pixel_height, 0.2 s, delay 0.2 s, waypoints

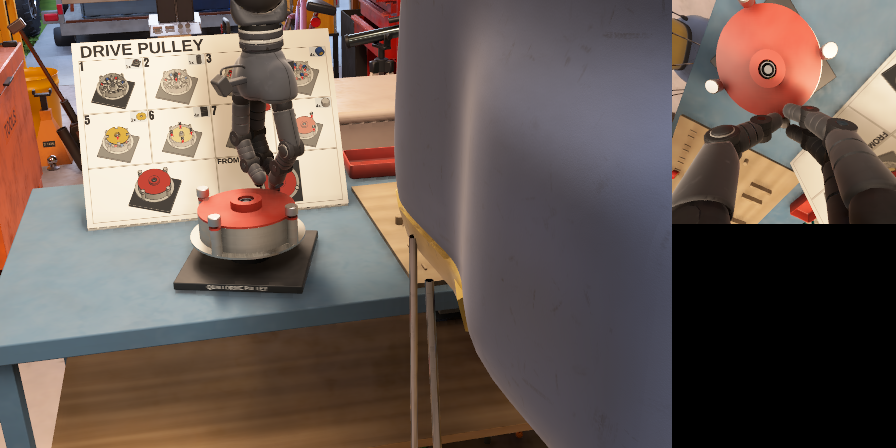R -104 415 1092, 1 100 0, -67 1 74, 2, tips 0 -14 176, 15 8 178, -15 14 178. Camera 534, -1 42 91, 100 2 0

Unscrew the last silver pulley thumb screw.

R270170119500468500498t500506499i500500500m500496499
